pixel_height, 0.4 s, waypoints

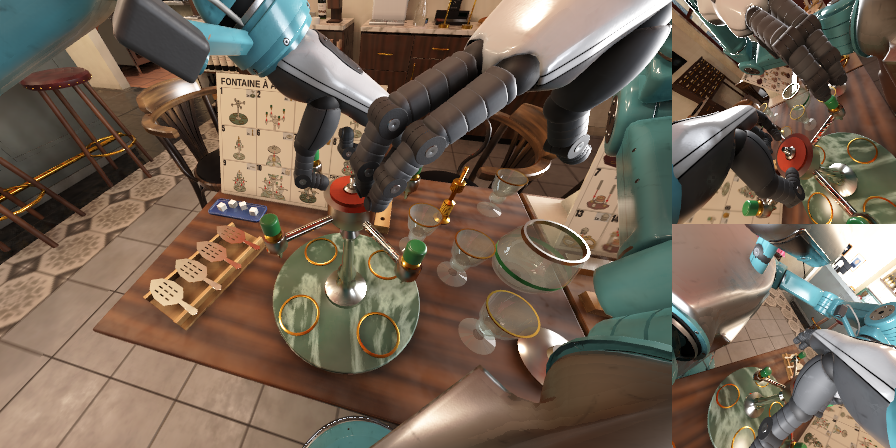R 103 105 132, 0 100 0, -96 0 -29, 96, tips 16 -37 106, 21 130 107, 4 130 108. L 16 159 205, 0 100 0, -96 0 -29, 32, tips 15 -15 109, 16 -78 109, 6 -45 64. Base. Camera 425, 0 74 67, 100 0 0

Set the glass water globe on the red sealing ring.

R474186320t500500501i500500500m500500501 L291168282489499497503t500502502i499498503m500501509 B500500500
